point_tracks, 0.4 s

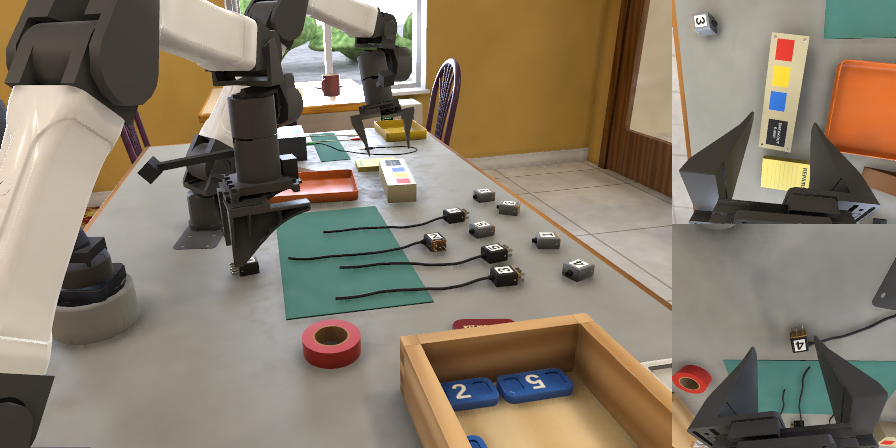R -135 31 710, 6 93 35, -32 -32 89, 75. L 103 -152 1056, 19 98 4, -98 18 10, 75. Camera 342, -5 -92 -38
0: (221.2, 158.1, 0.668)
1: (238.8, 260.0, 0.668)
2: (228.1, 234.4, 0.752)
10: (376.0, 85.6, 1.052)
11: (363.5, 150.5, 1.061)
12: (411.0, 141.1, 1.051)

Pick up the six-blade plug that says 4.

0: (221.4, 159.1, 0.671)
1: (239.0, 260.4, 0.671)
2: (228.2, 235.0, 0.756)
10: (378.1, 90.7, 1.069)
11: (366.7, 154.6, 1.076)
12: (413.3, 144.8, 1.070)
